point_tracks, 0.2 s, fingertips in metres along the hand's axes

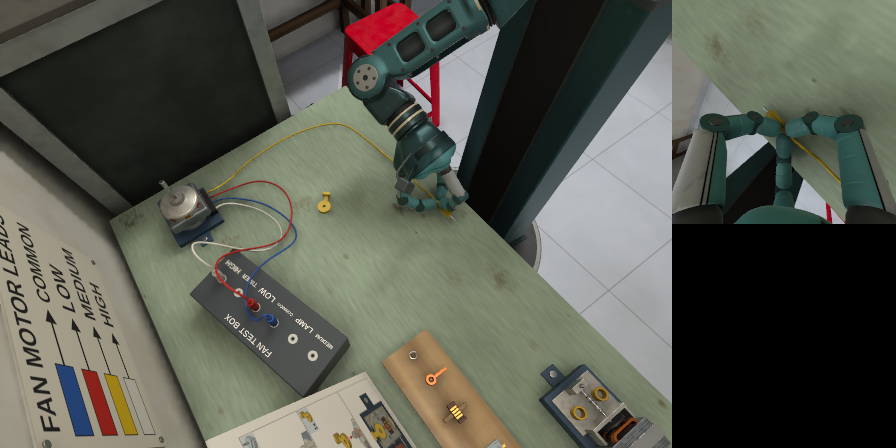R 181 -32 685, 39 71 59, -51 -36 78, 7, tips 0 -13 135, 10 6 135, -9 5 135. Base. Camera 623, -10 -46 -88
0: (421.1, 148.0, 0.615)
1: (444.5, 207.1, 0.675)
2: (433.4, 202.2, 0.696)
3 thumb: (0.000, -0.013, 0.135)
4 index: (0.010, 0.006, 0.135)
5 middle: (-0.009, 0.005, 0.135)
base: (0.000, 0.000, 0.000)

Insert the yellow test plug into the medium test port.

0: (422.3, 141.4, 0.602)
1: (444.6, 201.6, 0.665)
2: (436.2, 198.0, 0.680)
3 thumb: (0.000, -0.012, 0.135)
4 index: (0.007, 0.004, 0.133)
5 middle: (-0.006, 0.003, 0.133)
